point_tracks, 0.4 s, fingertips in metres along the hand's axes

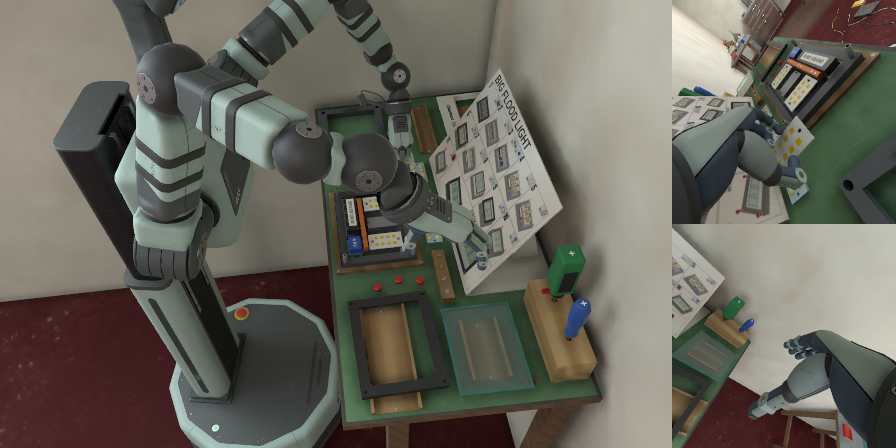R 145 35 795, 8 63 77, 99 3 -12, 81, tips 13 -10 103, 18 89 104, 3 90 105, -11 90 102. L 150 -158 1450, 8 65 76, -8 -75 66, 23, tips 13 -15 90, 14 -63 91, 5 -37 56, -8 -35 50. Base. Camera 1869, -8 -63 -77
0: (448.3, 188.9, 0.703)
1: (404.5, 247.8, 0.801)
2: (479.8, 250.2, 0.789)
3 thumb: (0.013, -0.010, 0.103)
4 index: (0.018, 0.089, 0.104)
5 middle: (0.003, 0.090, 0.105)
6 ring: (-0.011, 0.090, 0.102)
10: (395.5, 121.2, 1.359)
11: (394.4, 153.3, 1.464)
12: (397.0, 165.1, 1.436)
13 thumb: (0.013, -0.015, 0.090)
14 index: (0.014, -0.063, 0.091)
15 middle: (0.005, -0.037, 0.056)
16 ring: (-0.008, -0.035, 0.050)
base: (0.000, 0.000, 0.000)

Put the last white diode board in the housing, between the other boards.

0: (447.5, 188.8, 0.703)
1: (403.9, 247.7, 0.801)
2: (479.1, 250.0, 0.789)
10: (385.3, 151.6, 1.298)
11: (385.3, 185.2, 1.398)
12: (386.9, 193.7, 1.379)
13 thumb: (0.013, -0.018, 0.090)
14 index: (0.015, -0.059, 0.090)
15 middle: (0.005, -0.038, 0.056)
